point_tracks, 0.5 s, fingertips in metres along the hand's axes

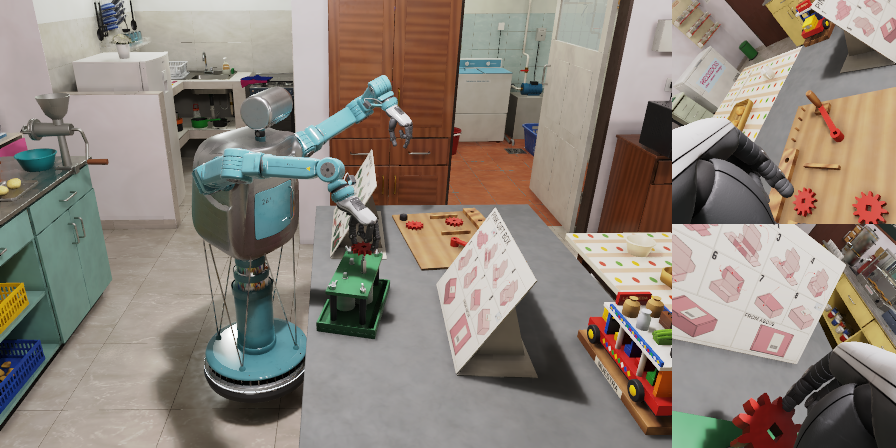R 76 57 1458, 1 91 42, 73 27 -62, 31, tips 15 15 124, 15 78 125, 7 45 63. L 237 -295 1976, 0 91 41, -81 -24 54, 15, tips 15 -25 124, 15 -68 125, 6 -44 74. Base. Camera 854, -1 -91 -41
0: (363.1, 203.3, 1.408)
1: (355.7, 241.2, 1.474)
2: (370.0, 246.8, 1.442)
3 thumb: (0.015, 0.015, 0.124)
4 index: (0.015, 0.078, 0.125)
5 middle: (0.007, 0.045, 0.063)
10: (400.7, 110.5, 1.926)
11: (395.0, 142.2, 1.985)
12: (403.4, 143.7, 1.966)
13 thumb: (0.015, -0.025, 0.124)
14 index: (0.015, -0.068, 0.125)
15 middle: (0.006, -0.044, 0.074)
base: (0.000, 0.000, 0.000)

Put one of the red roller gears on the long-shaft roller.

0: (362.6, 206.6, 1.414)
1: (357.7, 245.2, 1.475)
2: (367.7, 249.0, 1.452)
3 thumb: (0.015, 0.028, 0.122)
4 index: (0.016, 0.065, 0.123)
5 middle: (0.007, 0.045, 0.062)
10: (400.6, 110.5, 1.927)
11: (394.9, 142.1, 1.985)
12: (403.3, 143.7, 1.966)
13 thumb: (0.014, -0.025, 0.124)
15 middle: (0.006, -0.044, 0.075)
